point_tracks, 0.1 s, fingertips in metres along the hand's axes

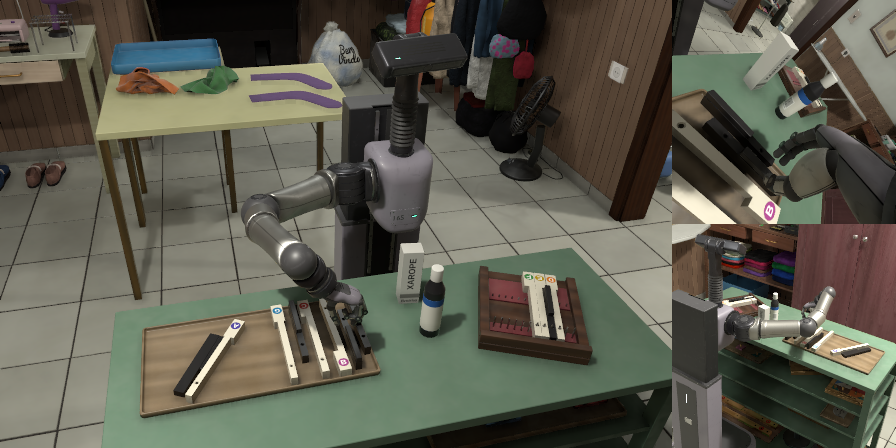R 19 202 1237, -1 84 55, 98 -10 17, 21, tips 13 23 104, 20 56 105, 6 56 105, -8 33 56. Base. Camera 945, 2 -83 -55
0: (345.5, 273.9, 1.172)
1: (334.8, 319.9, 1.234)
2: (353.6, 317.5, 1.241)
3 thumb: (0.013, 0.023, 0.104)
4 index: (0.020, 0.056, 0.105)
5 middle: (0.006, 0.056, 0.105)
6 ring: (-0.008, 0.033, 0.056)
base: (0.000, 0.000, 0.000)

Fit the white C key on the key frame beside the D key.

0: (318.3, 273.6, 1.196)
1: (308.9, 318.7, 1.258)
2: (327.4, 316.0, 1.267)
3 thumb: (0.013, 0.022, 0.104)
